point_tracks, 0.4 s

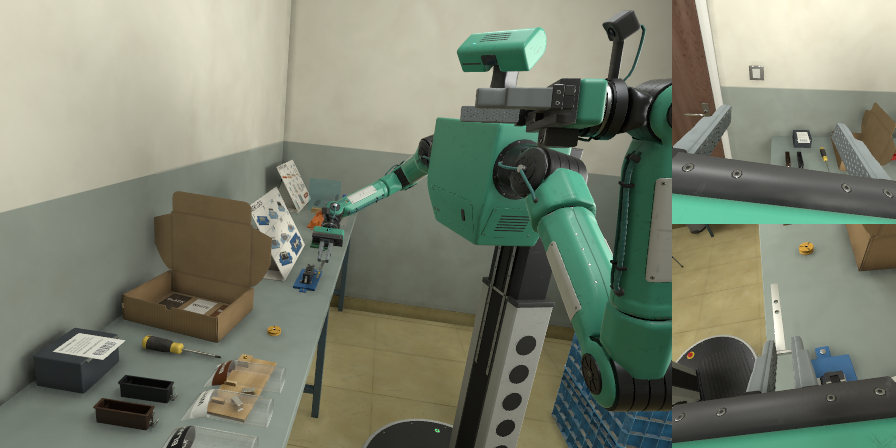R -44 120 1426, -16 77 -61, -99 -13 10, 17. L 174 -143 498, -99 -7 15, 16 -13 98, 110. Base. Camera 623, 9 -96 -27
0: (328.4, 230.3, 1.499)
1: (327.6, 257.8, 1.424)
2: (317.4, 256.4, 1.427)
10: (582.5, 108.3, 0.479)
11: (468.2, 113.4, 0.561)
12: (487.7, 96.6, 0.434)
base: (0.000, 0.000, 0.000)

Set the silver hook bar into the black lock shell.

0: (320.8, 227.3, 1.592)
1: (317.7, 252.7, 1.517)
2: (312.4, 252.0, 1.519)
10: (582.1, 108.3, 0.480)
11: (467.9, 113.5, 0.562)
12: (487.4, 96.6, 0.434)
